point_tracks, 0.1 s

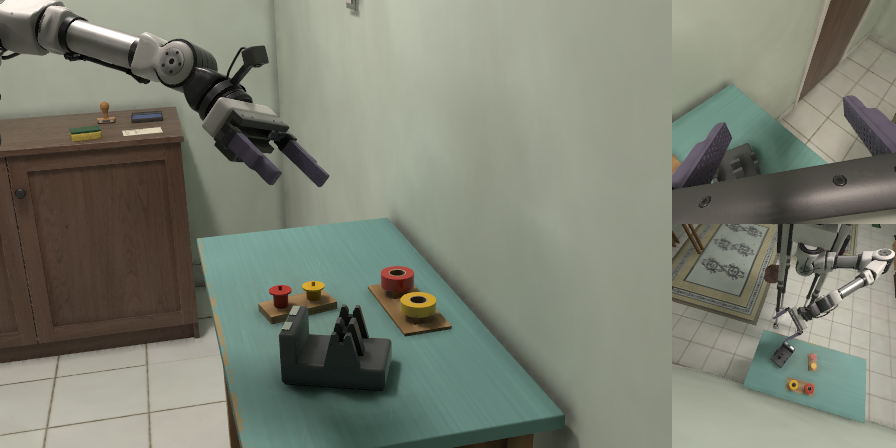R -51 -62 1011, 67 66 -34, -46 2 -89, 110. Camera 608, -3 -94 -35
0: (233.9, 114.3, 1.051)
1: (319.2, 175.0, 1.069)
2: (266.2, 171.4, 0.954)

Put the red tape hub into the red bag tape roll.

0: (220.6, 119.3, 1.106)
1: (299.0, 176.7, 1.147)
2: (259.4, 184.1, 1.026)
